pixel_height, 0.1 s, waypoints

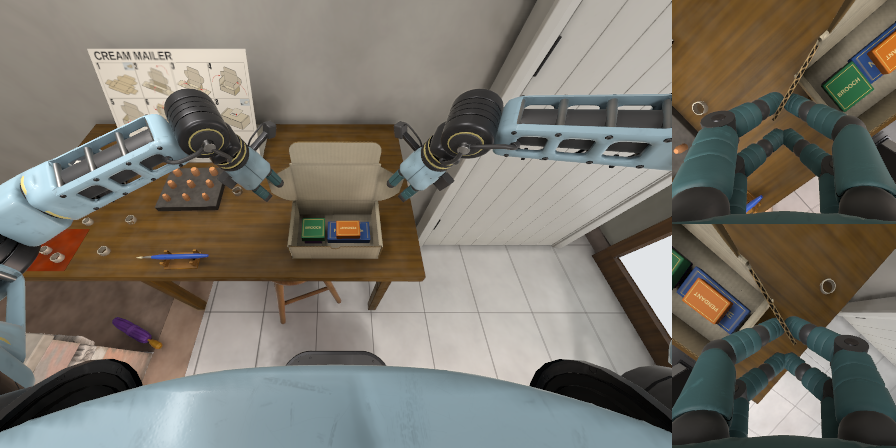R 147 425 361, -17 94 30, 75 -7 65, 0, tips 18 -6 130, 19 8 131, -19 5 130, -19 -4 130. L -150 424 362, 18 94 30, 75 7 -65, 0, tips 18 7 130, 19 -7 131, -19 -5 130, -19 4 130. Base. Head 0 58. Camera 580, 0 85 53, 100 0 0

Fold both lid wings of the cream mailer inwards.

R390200149509563507501t501518490i500471481m500472481r500528480 L279200149509438494501t501481489i500531479m500527482r500473481 B500500500 E496495
